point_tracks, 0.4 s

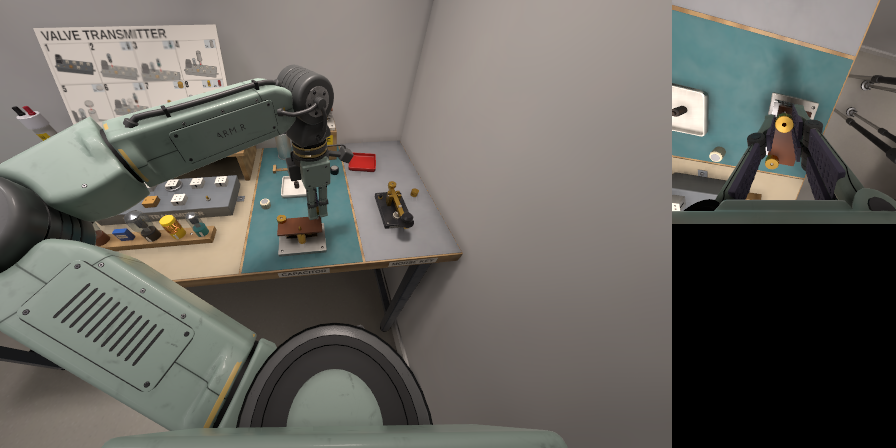R -48 -40 533, 0 65 76, 33 72 -61, 21. Base. Camera 482, 0 -64 -76
0: (310.6, 163.2, 0.441)
1: (312.6, 200.5, 0.545)
2: (317.4, 212.0, 0.520)
base: (0.000, 0.000, 0.000)

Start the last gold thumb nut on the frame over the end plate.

0: (310.9, 163.8, 0.443)
1: (314.0, 203.6, 0.541)
2: (316.4, 209.2, 0.529)
